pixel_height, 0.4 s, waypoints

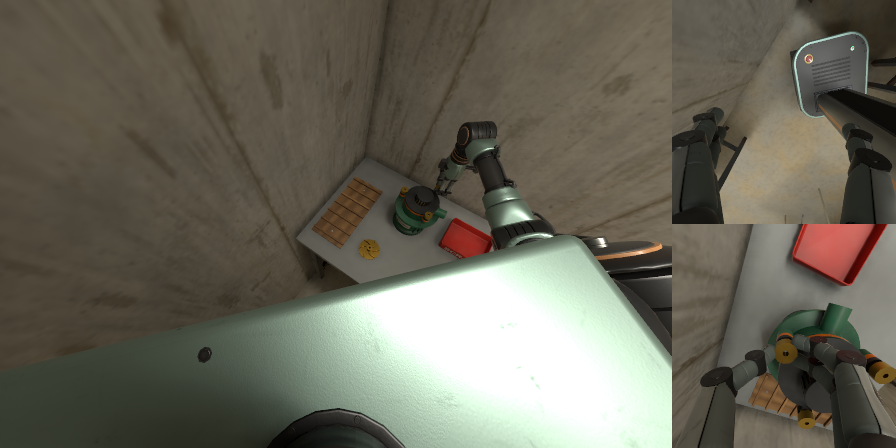R 374 671 473, 0 100 0, -16 0 -99, 16, tips 0 -17 145, 12 16 146, -12 16 146. L -273 813 -108, 0 100 0, 100 0 -4, 126, tips 0 75 146, 12 -74 147, -12 -74 147. Base. Camera 866, 0 90 43, 100 0 0

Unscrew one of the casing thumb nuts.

R440185202500577500509t500496499i500505500m500505499 L246370053t500500500i500500500m500500500 B500500500
